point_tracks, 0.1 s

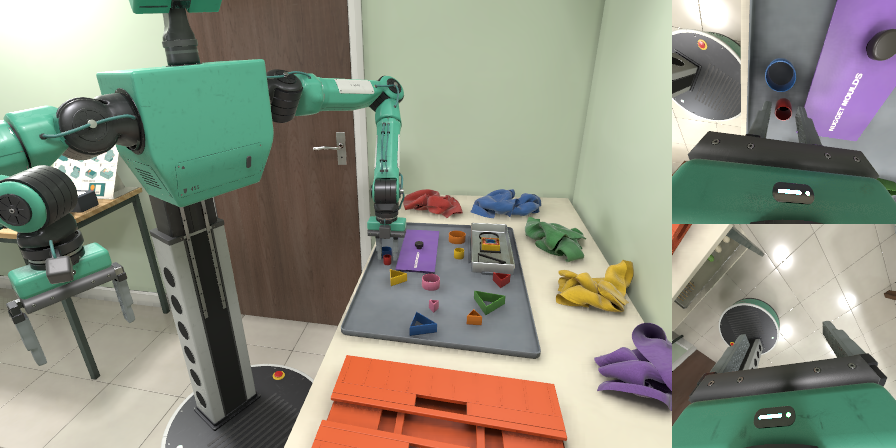R -365 158 610, 7 92 39, -68 33 -65, 110. L 159 99 1293, 7 92 38, 96 4 -27, 37. Base. Camera 640, -7 -92 -39
0: (57.8, 259.0, 0.563)
1: (129.8, 310.8, 0.652)
2: (33.7, 355.5, 0.568)
10: (385.6, 219.1, 1.247)
11: (395.6, 255.5, 1.286)
12: (377.4, 254.4, 1.301)
base: (0.000, 0.000, 0.000)

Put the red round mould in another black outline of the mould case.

0: (58.0, 259.1, 0.563)
1: (130.0, 310.9, 0.652)
2: (33.9, 355.6, 0.568)
10: (385.6, 219.3, 1.248)
11: (393.2, 255.5, 1.288)
12: (379.9, 254.7, 1.299)
